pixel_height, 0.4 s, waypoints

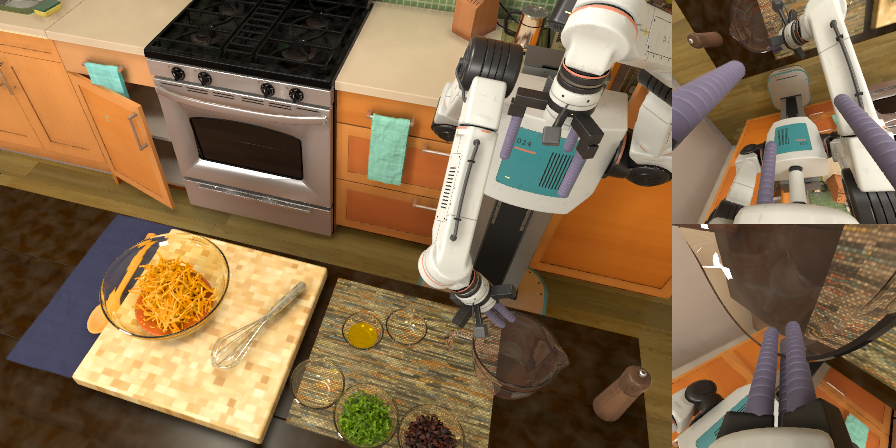R 376 997 593, 66 75 -5, -59 47 -66, 12. L 352 585 643, 0 100 0, -94 0 34, 116. Camera 1094, 0 76 66, 100 0 0

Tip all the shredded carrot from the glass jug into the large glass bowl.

R504317096500500501521 L545162509500500500500
